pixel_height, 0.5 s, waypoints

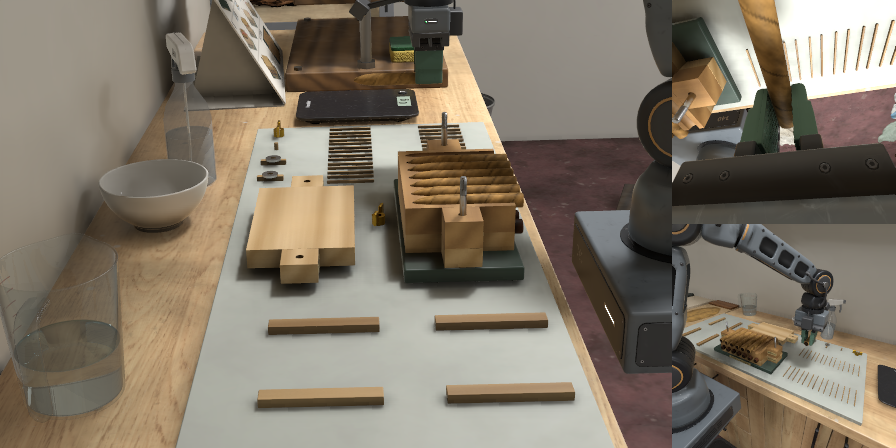R 122 394 1464, -1 100 1, 1 -1 100, 17. Base. Camera 557, -1 40 92, 100 3 0

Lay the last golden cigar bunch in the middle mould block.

R472085176499500499497 B500500500
